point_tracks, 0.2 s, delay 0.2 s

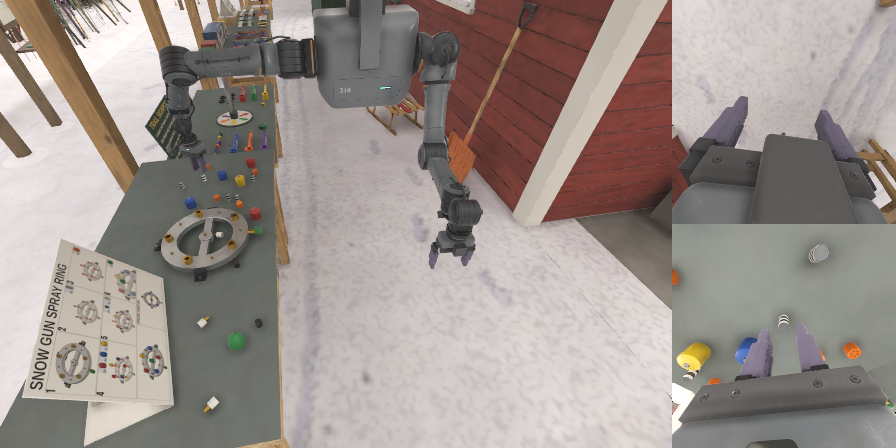R -607 -250 1405, 4 72 69, -92 -24 31, 34. L 356 120 999, 3 73 69, -100 8 -4, 94. Base. Camera 832, -3 -73 -69
0: (189.3, 142.8, 1.322)
1: (203.8, 168.1, 1.396)
2: (194.2, 165.8, 1.413)
10: (455.9, 234.4, 0.917)
11: (429.4, 262.4, 0.997)
12: (464.7, 259.5, 1.001)
base: (0.000, 0.000, 0.000)

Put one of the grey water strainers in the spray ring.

0: (189.6, 143.5, 1.323)
1: (204.0, 168.8, 1.398)
2: (194.5, 166.5, 1.415)
10: (455.8, 234.5, 0.917)
11: (429.3, 262.5, 0.997)
12: (464.6, 259.6, 1.001)
